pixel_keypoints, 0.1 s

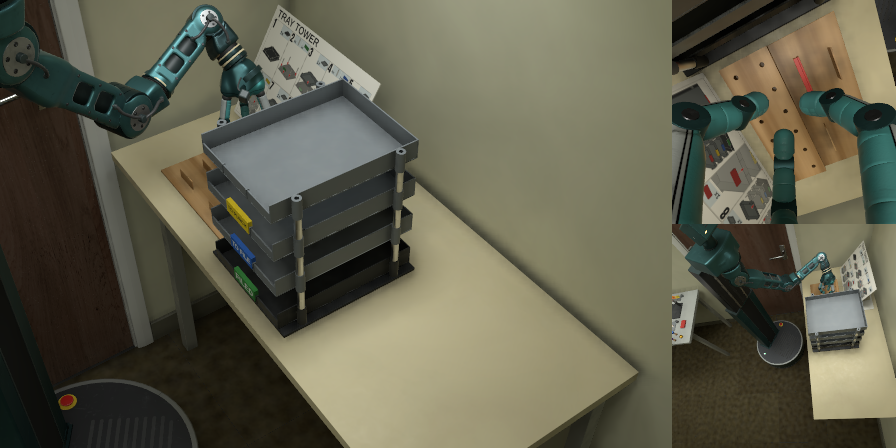R -188 -197 1883, 5 85 53, -93 -15 34, 30, tips 0 -23 152, 20 12 152, -20 12 153. Base. Camera 1363, 0 -73 -68

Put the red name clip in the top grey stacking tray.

R403312516419390518397383519i500500500m500500500 B500500500
